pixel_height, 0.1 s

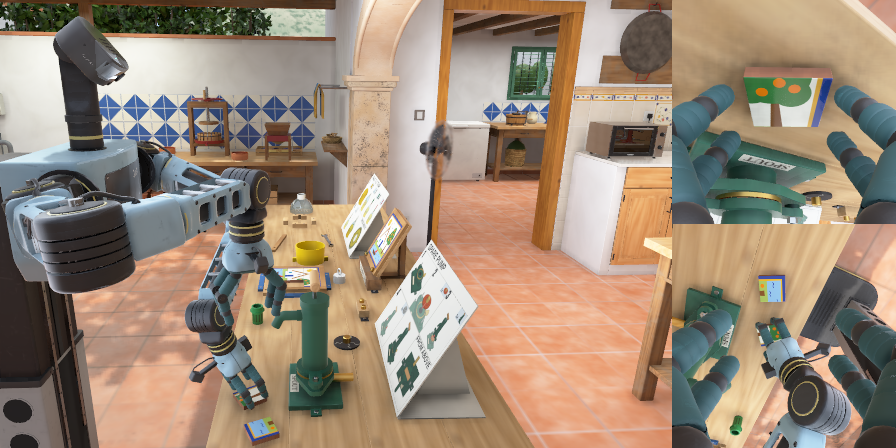R -149 404 815, 0 100 0, -90 0 -44, 67, tips 19 -42 131, 19 42 131, -19 41 131, -19 -42 131. L -187 675 970, 30 93 22, -58 0 81, 65, tips 19 41 131, 19 -40 131, -19 -40 131, -19 41 131. Base. Camera 706, 0 29 96, 100 -1 0

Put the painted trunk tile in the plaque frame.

R249308302500500500501t500500500i500500500m500500500r500500500 L249390023499500500499t500500500i500500500m500500500r500500500 B500500500
